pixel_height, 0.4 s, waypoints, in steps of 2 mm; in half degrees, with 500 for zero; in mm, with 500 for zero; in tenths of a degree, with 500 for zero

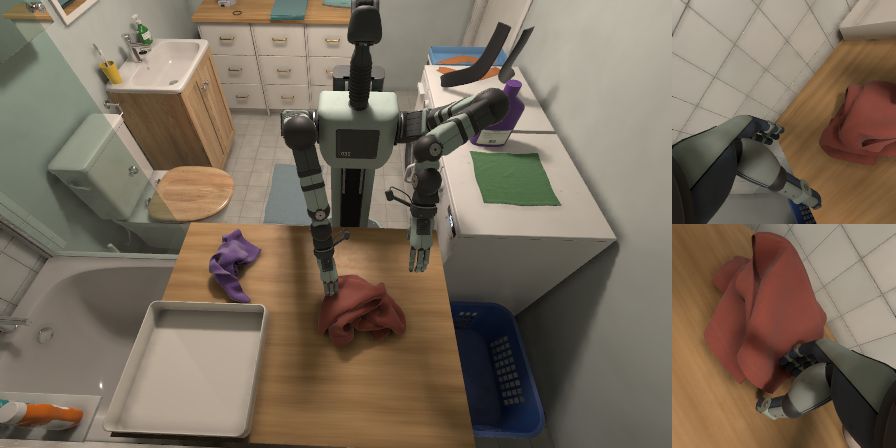R -16 970 457, -1 100 0, 21 1 -98, 52, tips 13 7 105, 18 72 105, 3 72 105, -10 73 102. L 203 734 433, 0 100 0, 4 0 100, 81, tips 13 10 103, 18 -89 104, 3 -89 105, -11 -90 102. Base. Camera 1821, 0 81 58, 100 0 0

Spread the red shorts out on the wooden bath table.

R331283420500500500499t500500500i500499500m500499500r500500500 L411251543 B500500500
